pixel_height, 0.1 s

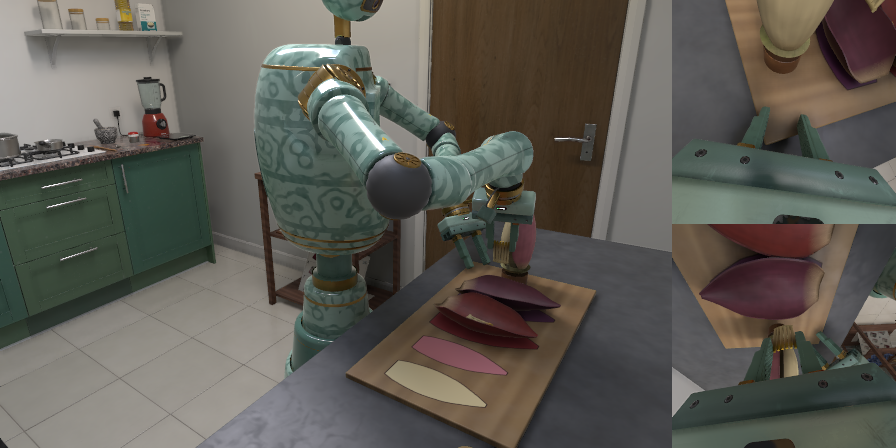R 328 374 896, 14 95 29, -90 1 43, 32. L 329 486 1052, 27 76 -59, -91 0 -41, 40. Base. Camera 512, -1 34 94, 100 4 0

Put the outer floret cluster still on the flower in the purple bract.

R500244137503482499499 L476262022501500501500 B500500500
